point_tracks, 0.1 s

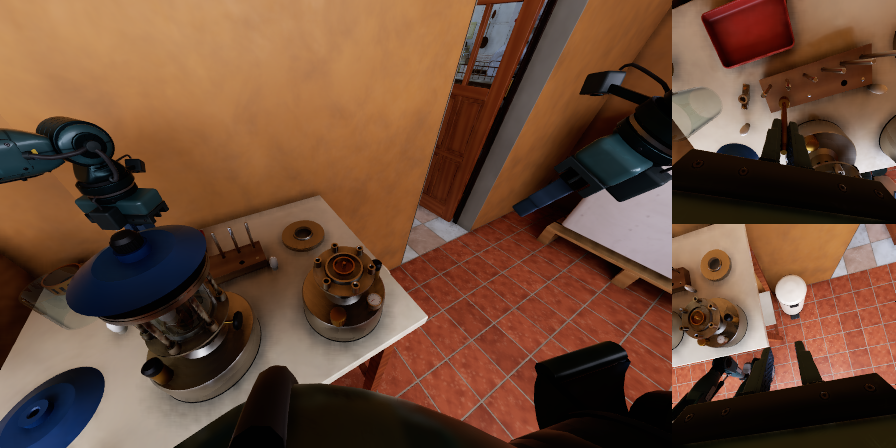R 301 -31 343, -21 45 87, 88 -30 37, 31. L -372 41 456, 0 77 64, 100 2 -2, 9. Base. Camera 488, 0 -77 -64
0: (640.8, 143.3, 0.239)
1: (522.0, 207.1, 0.334)
2: (540.4, 198.3, 0.353)
10: (115.1, 193.1, 0.379)
11: (159.2, 243.6, 0.456)
12: (145.1, 243.2, 0.456)
base: (0.000, 0.000, 0.000)

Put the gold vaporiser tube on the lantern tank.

10: (111.4, 188.0, 0.373)
11: (154.4, 240.0, 0.449)
12: (144.6, 239.7, 0.450)
